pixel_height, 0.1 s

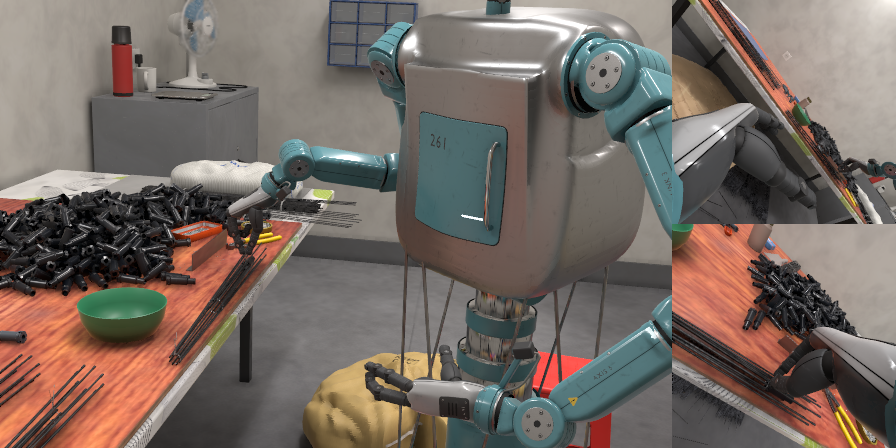R -173 494 1594, 0 100 0, -97 0 25, 0, tips 15 39 124, 17 51 125, 6 44 74. L 126 492 1061, -33 -8 94, 94 -17 31, 96, tips 15 12 123, 21 -106 124, 4 -106 125. Camera 553, 1 26 97, 100 -4 0

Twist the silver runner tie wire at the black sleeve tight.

R244247060500494501500t500500499i499501500m500500500
